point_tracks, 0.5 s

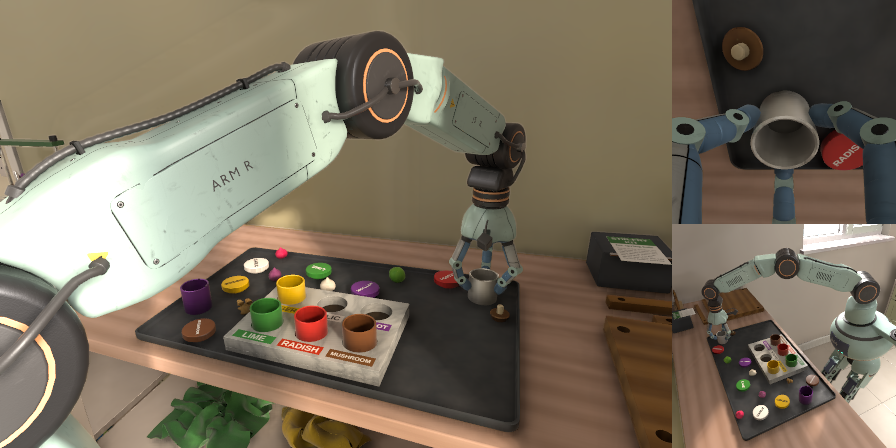R 274 104 776, 5 93 35, -61 -25 75, 46, tips 0 -30 146, 27 16 146, -27 16 147. Base. Camera 1267, -5 -94 -35
0: (487.8, 218.6, 0.734)
1: (499.1, 285.9, 0.751)
2: (467.8, 273.4, 0.801)
3: (0.000, -0.030, 0.146)
4: (0.027, 0.016, 0.146)
5: (-0.027, 0.016, 0.147)
base: (0.000, 0.000, 0.000)

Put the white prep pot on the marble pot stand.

0: (461.0, 206.7, 0.719)
1: (469.6, 274.1, 0.742)
2: (446.2, 264.7, 0.781)
3: (0.000, -0.022, 0.144)
4: (0.016, 0.010, 0.143)
5: (-0.016, 0.009, 0.143)
